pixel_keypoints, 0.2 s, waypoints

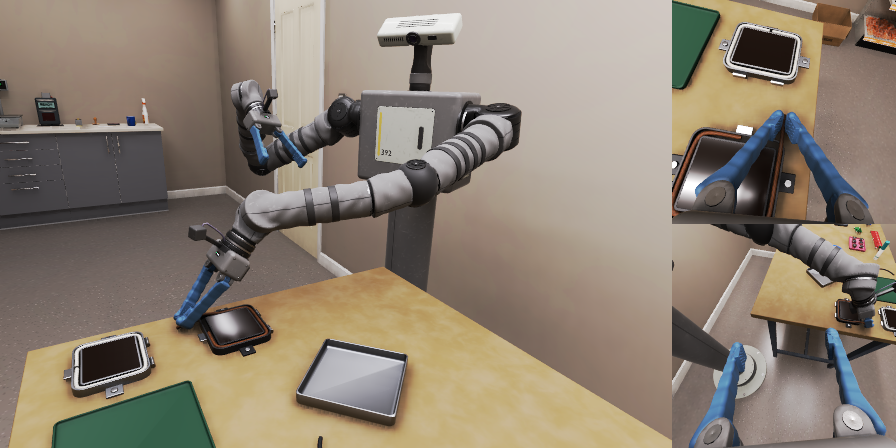R -142 -173 1093, 47 81 -35, -65 5 -76, 124. L -293 185 781, -56 82 -11, -55 -27 79, 3. Camera 445, 3 -95 -31

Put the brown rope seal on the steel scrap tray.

L386553492348627489350633495
